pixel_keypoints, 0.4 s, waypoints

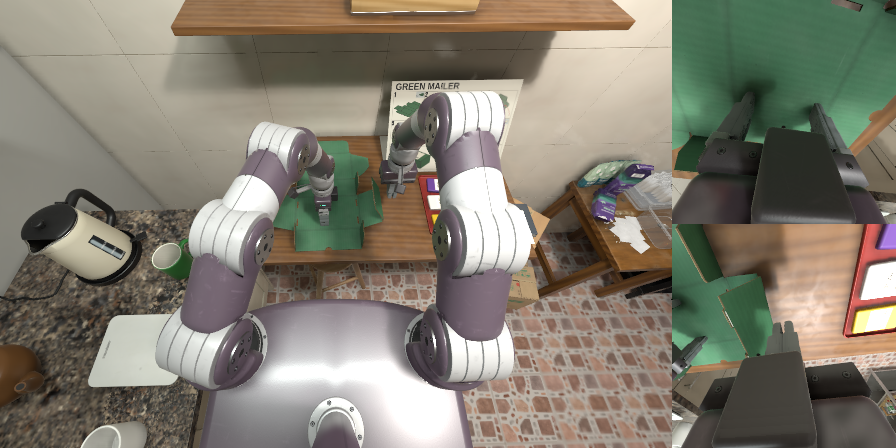R 173 -97 848, 0 50 87, 100 -5 3, 4. L -41 -43 921, 0 50 87, 6 86 -50, 80. Base. Head 0 60. Camera 791, 0 -50 -87

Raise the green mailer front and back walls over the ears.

R558415418539466416561448440 L485450510488501509486464509
